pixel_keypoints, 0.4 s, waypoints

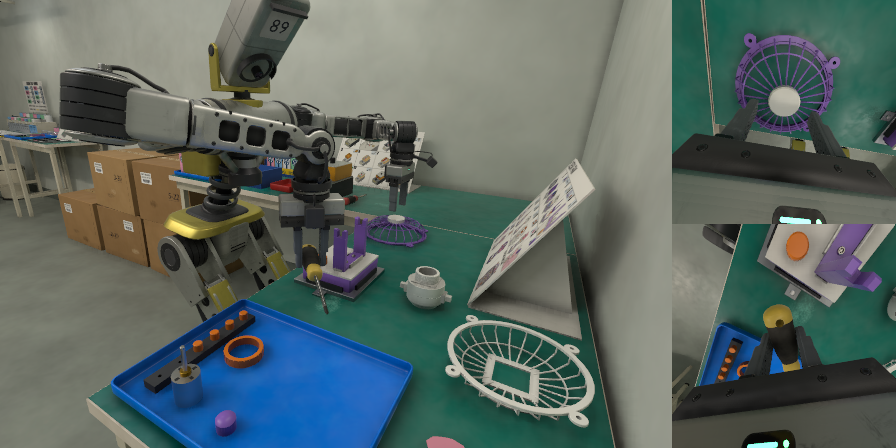R -47 66 644, -3 94 33, 97 -4 22, 32. L 185 -60 1034, -3 94 33, -51 27 -82, 70. Base. Camera 375, 3 -94 -33

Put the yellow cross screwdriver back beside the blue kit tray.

R492462470479555488502560457 L564409500
